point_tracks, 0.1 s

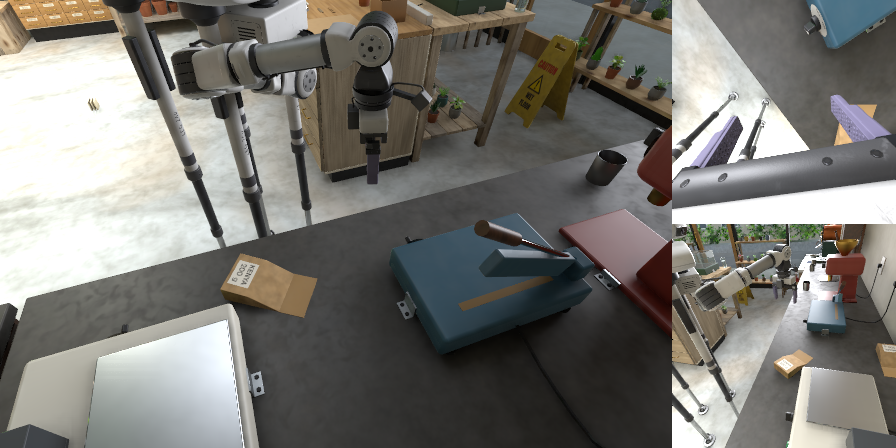R 71 -131 690, 5 68 73, -3 74 -68, 110. Camera 1531, -2 -68 -73
0: (371.9, 102.0, 0.602)
1: (369.3, 139.4, 0.734)
2: (371.7, 178.8, 0.646)

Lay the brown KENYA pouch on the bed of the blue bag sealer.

0: (357.7, 116.0, 0.596)
1: (370.5, 153.5, 0.721)
2: (345.0, 191.4, 0.643)
